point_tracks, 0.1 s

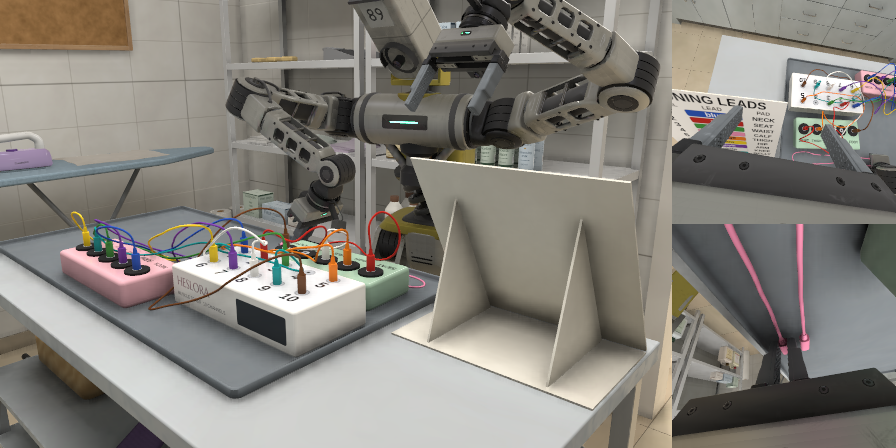R -82 36 1292, -40 69 60, -70 20 -69, 11. L 157 -177 845, -46 87 -17, -64 -19 75, 110. Base. Camera 388, -2 -97 -26
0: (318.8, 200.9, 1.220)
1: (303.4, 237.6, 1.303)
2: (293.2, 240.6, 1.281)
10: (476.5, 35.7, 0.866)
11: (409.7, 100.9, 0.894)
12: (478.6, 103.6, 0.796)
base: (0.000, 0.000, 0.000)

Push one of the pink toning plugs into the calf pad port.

0: (318.4, 199.9, 1.220)
1: (301.6, 237.6, 1.299)
2: (295.0, 239.6, 1.285)
10: (476.4, 35.7, 0.866)
11: (409.7, 100.9, 0.893)
12: (478.6, 103.7, 0.796)
